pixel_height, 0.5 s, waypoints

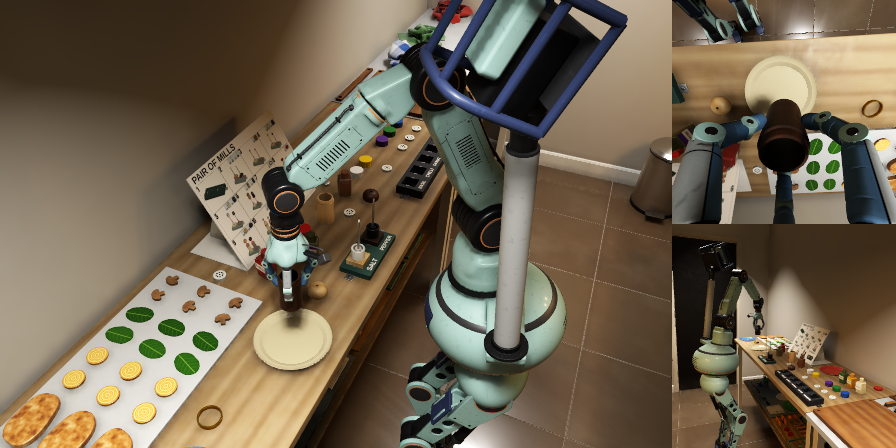R -108 891 895, 0 100 -1, -86 -1 -52, 46, tips 0 -31 146, 26 15 146, -27 16 146. Base. Camera 1088, -1 63 78, 100 1 0

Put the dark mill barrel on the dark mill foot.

R327222230501498500485t500515495i481488492m519489492 B500500500
